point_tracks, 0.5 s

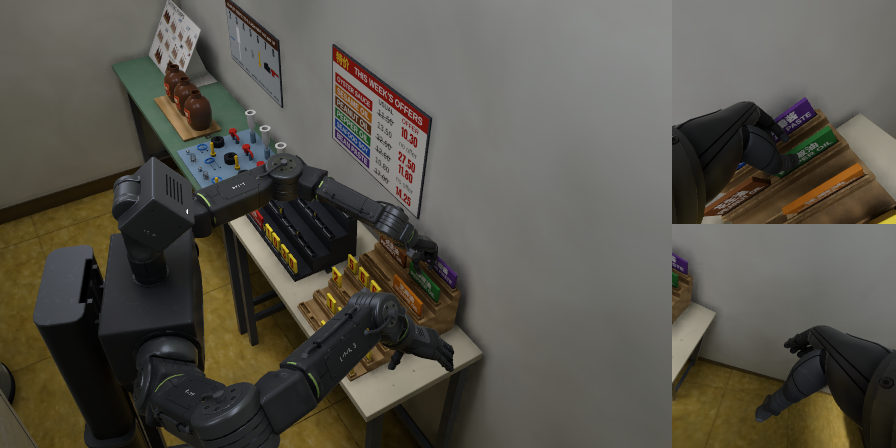R 153 254 1120, -1 74 67, 98 -12 14, 81, tips 13 -10 103, 18 89 104, 3 90 105, -11 90 102, -24 88 86. L 230 115 1564, 6 82 58, -86 34 -39, 11, tips 12 -23 104, 12 -56 106, 5 -37 62, -9 -34 55, -18 -33 50. Base. Camera 1344, 0 -74 -67
0: (424.2, 319.1, 1.039)
1: (391.2, 364.4, 1.113)
2: (443.4, 356.1, 1.127)
3: (0.013, -0.010, 0.103)
4: (0.018, 0.089, 0.104)
5: (0.003, 0.090, 0.105)
6: (-0.011, 0.090, 0.102)
7: (-0.024, 0.088, 0.086)
10: (425.0, 230.0, 1.495)
11: (418.9, 269.7, 1.558)
12: (428.5, 265.3, 1.570)
13: (0.012, -0.023, 0.104)
14: (0.012, -0.056, 0.106)
15: (0.005, -0.037, 0.062)
16: (-0.009, -0.034, 0.055)
17: (-0.018, -0.033, 0.050)
base: (0.000, 0.000, 0.000)

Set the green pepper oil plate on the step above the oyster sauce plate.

0: (424.1, 318.8, 1.040)
1: (391.0, 364.1, 1.113)
2: (443.2, 355.8, 1.127)
10: (425.9, 232.6, 1.499)
11: (420.1, 272.0, 1.562)
12: (429.7, 267.6, 1.574)
13: (0.013, -0.022, 0.104)
17: (-0.017, -0.033, 0.049)
